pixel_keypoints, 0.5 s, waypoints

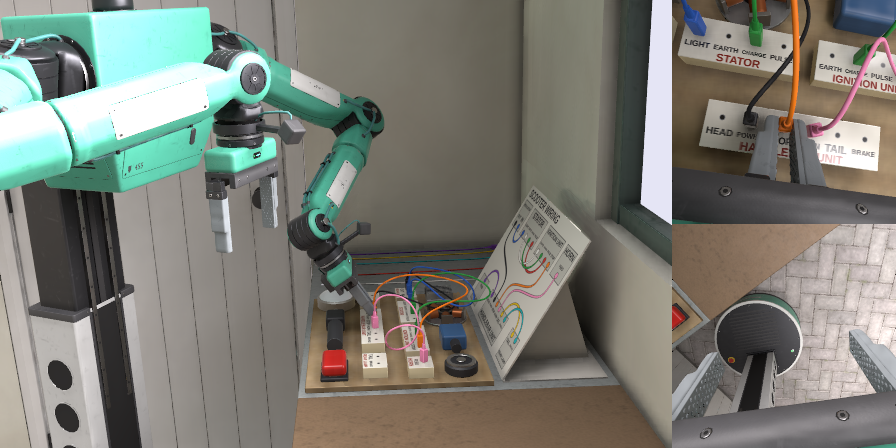R -121 9 1070, 5 96 28, -43 27 -86, 110. L 71 173 1623, 60 77 21, -1 27 -96, 11. Base. Camera 671, -5 -96 -27

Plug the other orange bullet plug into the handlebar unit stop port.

R404380500436490500386529501 L500567503534634506533629499 B500500500
